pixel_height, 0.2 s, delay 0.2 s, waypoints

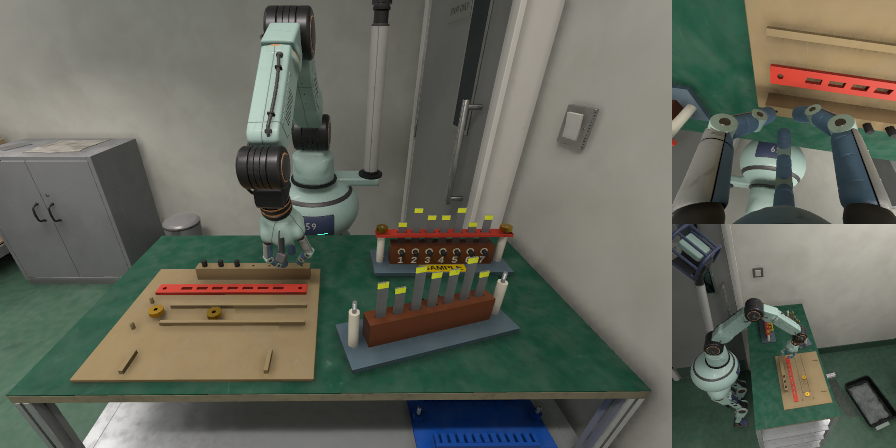R -100 396 585, 8 94 32, -92 -6 39, 23, tips 0 -19 146, 17 10 146, -17 10 146. Base. Camera 493, 0 47 88, 100 0 0

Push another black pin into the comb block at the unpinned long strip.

R243246105548505512501t500501500i500500500m501500500 B500500500
